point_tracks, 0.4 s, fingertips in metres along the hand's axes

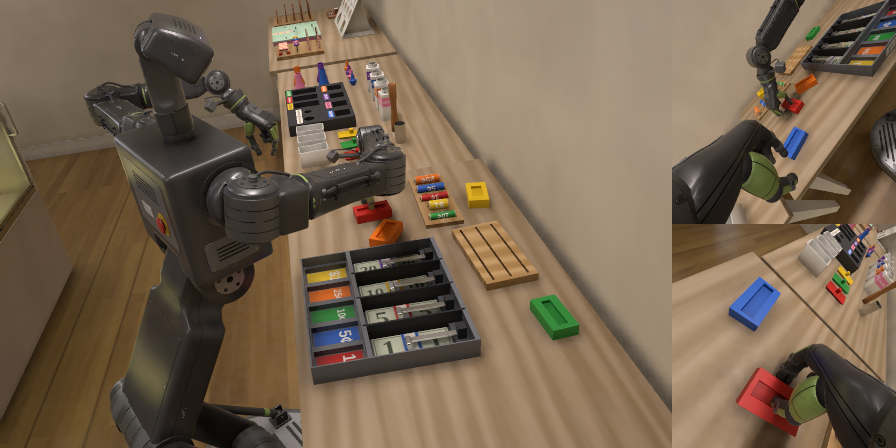R 93 -53 1607, 18 94 28, -15 -26 95, 25, tips 15 27 124, 24 67 125, 6 67 126, -9 40 66, -21 39 59. L -195 -203 1617, 13 84 53, -96 -3 28, 14, tips 15 -26 124, 16 -68 125, 6 -43 74, -10 -41 66, -21 -39 60. Base. Camera 847, -12 -84 -53
0: (361.2, 161.8, 1.573)
1: (370.3, 205.7, 1.586)
2: (366.9, 202.1, 1.629)
3 thumb: (0.015, 0.027, 0.124)
4 index: (0.024, 0.067, 0.125)
5 middle: (0.006, 0.067, 0.126)
6 ring: (-0.009, 0.040, 0.066)
7 little: (-0.021, 0.039, 0.059)
10: (256.4, 109.4, 1.554)
11: (259.2, 150.1, 1.622)
12: (270.6, 150.0, 1.612)
13 thumb: (0.015, -0.026, 0.124)
14 index: (0.016, -0.068, 0.125)
15 middle: (0.006, -0.043, 0.074)
16 ring: (-0.010, -0.041, 0.066)
17 little: (-0.021, -0.039, 0.060)
base: (0.000, 0.000, 0.000)

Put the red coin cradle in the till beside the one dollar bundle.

0: (361.6, 162.1, 1.574)
1: (369.9, 205.2, 1.596)
2: (368.0, 203.2, 1.620)
3 thumb: (0.015, 0.031, 0.124)
4 index: (0.024, 0.062, 0.125)
5 middle: (0.006, 0.060, 0.126)
10: (256.5, 109.4, 1.554)
11: (259.2, 150.1, 1.622)
12: (270.7, 150.1, 1.612)
14 index: (0.015, -0.067, 0.125)
15 middle: (0.006, -0.044, 0.074)
